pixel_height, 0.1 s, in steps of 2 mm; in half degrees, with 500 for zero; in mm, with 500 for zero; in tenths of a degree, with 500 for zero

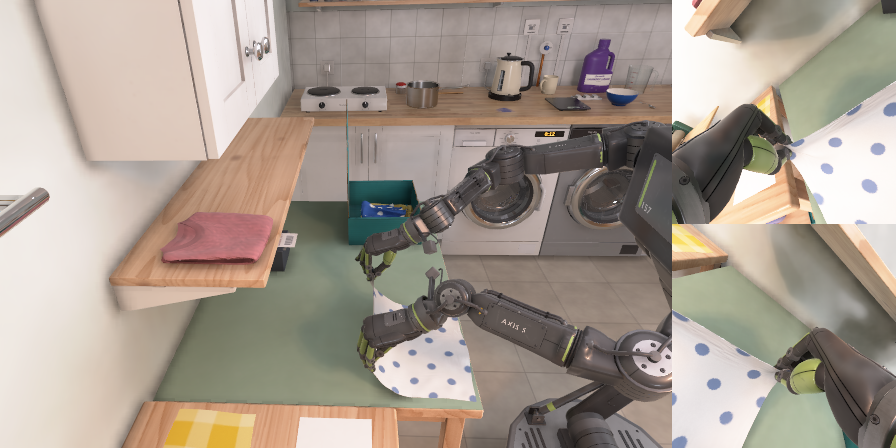R 72 690 908, -25 97 1, -97 -25 7, 0, tips 15 43 124, 22 50 126, 4 48 126, -12 47 122, -28 87 110. L 55 696 647, -24 97 0, 97 24 -4, 0, tips 14 -42 122, 22 -48 125, 5 -46 125, -13 -47 121, -28 -49 109. Base. Camera 1625, -1 51 86, 100 3 0

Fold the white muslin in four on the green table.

R366274467500500500500t506536478i496477488m500489494r500500500l500501500 L365354465500500500500t506470483i496522488m500510494r500500500l500500500 B500500500
